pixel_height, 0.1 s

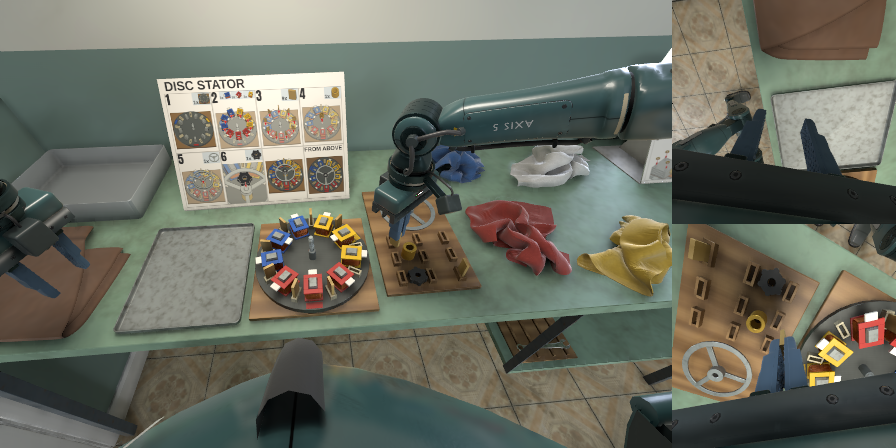R 115 402 368, 1 100 0, -73 1 -68, 4. L -401 360 242, 0 100 1, 26 -1 96, 41. Base. Camera 508, 0 72 69, 100 0 0

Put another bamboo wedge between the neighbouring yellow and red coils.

R370239110500469501496 L062274148 B500500500
